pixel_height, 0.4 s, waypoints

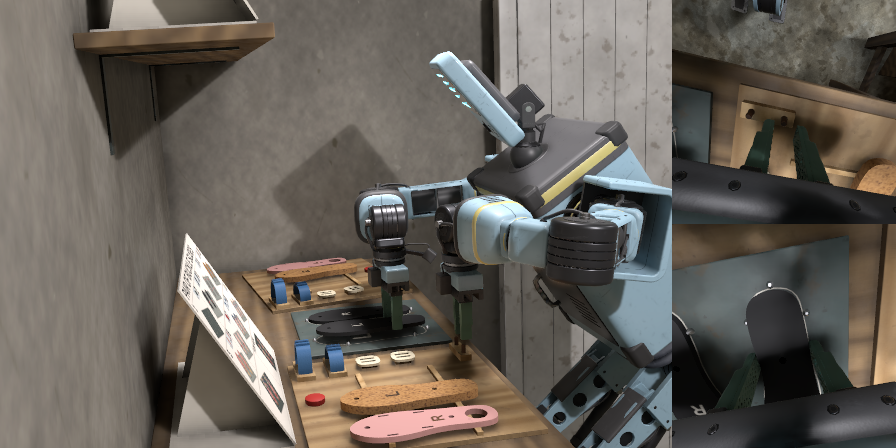R 86 518 1564, 0 100 0, 22 0 -98, 56. L 208 494 1399, 0 100 0, 16 0 -99, 24. Base. Camera 559, -1 19 98, 100 6 0

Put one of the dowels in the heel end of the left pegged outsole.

R392323029500500500498 L463343037500501500500 B500500500
